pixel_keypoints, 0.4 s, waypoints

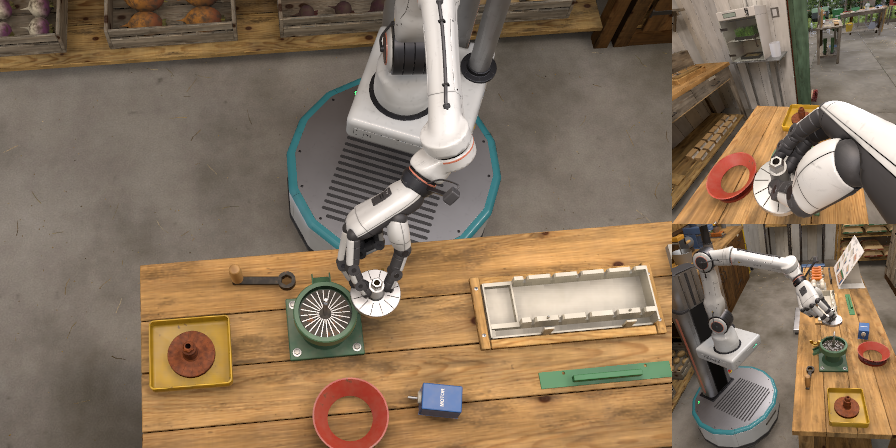R 75 110 1658, 4 91 41, -100 6 -5, 19, tips 21 46 176, 33 87 178, 9 87 178, -14 60 79, -31 60 72. Base. Camera 1764, 3 -40 -91

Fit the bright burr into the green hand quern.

R493496478501587477487588478t504525491i498488496m500486494r500500500l501500500 B500500500
